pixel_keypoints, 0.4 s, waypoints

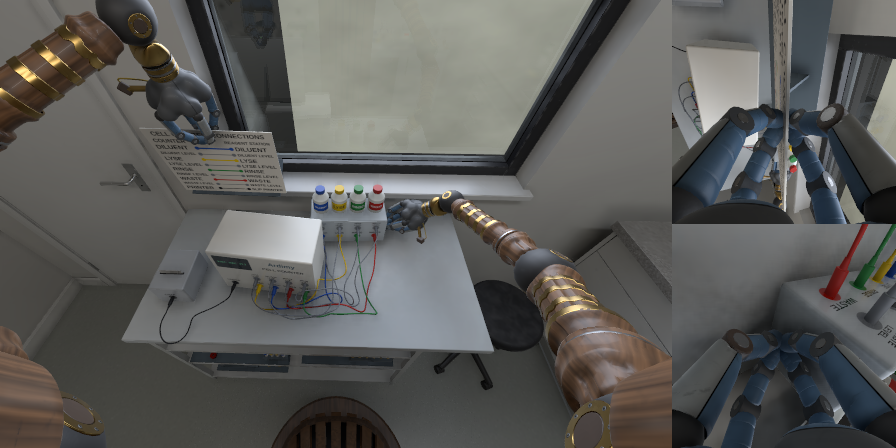R 216 -4 1139, -68 26 69, -53 -82 -22, 3, tips 0 -14 181, 7 -2 178, -3 8 178, -14 -3 181. L -340 -230 703, 1 40 92, -69 -66 30, 2, tips 0 12 178, 10 0 178, 1 -10 178, -10 1 178. Base. Head 0 50. Camera 1756, 0 -64 -77

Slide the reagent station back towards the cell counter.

R566487498543501496541498498t500504498i510510505m518500500r504503499 L344310497367364497371369500t506477484i459514462m490543458r534482473 B500500501
